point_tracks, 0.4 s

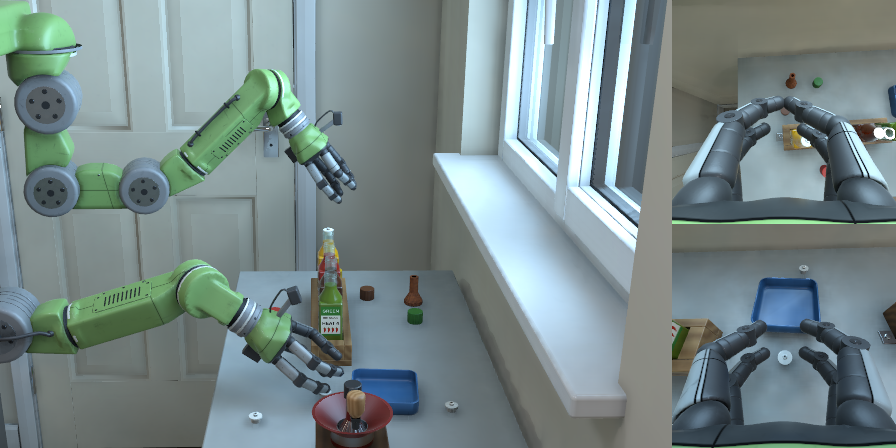R -13 239 1373, 81 55 21, 3 32 -95, 36, tips 18 -26 147, 18 26 147, -18 26 147, -18 -26 147. L 16 -72 1705, 61 76 22, -6 32 -94, 0, tips 18 6 145, 18 -7 145, -18 -24 147, -18 24 147. Base. Camera 719, 1 -95 -32
0: (266.7, 331.0, 1.348)
1: (326.9, 361.0, 1.400)
2: (327.7, 377.5, 1.347)
3: (0.018, -0.026, 0.147)
4: (0.018, 0.026, 0.147)
5: (-0.018, 0.026, 0.147)
6: (-0.018, -0.026, 0.147)
10: (306.7, 141.1, 1.678)
11: (342.7, 188.8, 1.695)
12: (343.3, 186.0, 1.714)
13: (0.018, 0.006, 0.145)
14: (0.018, -0.007, 0.145)
15: (-0.018, -0.024, 0.147)
16: (-0.018, 0.024, 0.147)
base: (0.000, 0.000, 0.000)

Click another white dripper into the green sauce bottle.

0: (266.9, 344.3, 1.355)
1: (326.8, 373.7, 1.407)
2: (327.6, 390.7, 1.354)
3: (0.018, -0.026, 0.146)
10: (306.7, 141.2, 1.678)
11: (342.8, 188.9, 1.695)
12: (343.3, 186.1, 1.714)
13: (0.019, 0.004, 0.144)
14: (0.018, -0.005, 0.144)
16: (-0.018, 0.024, 0.146)
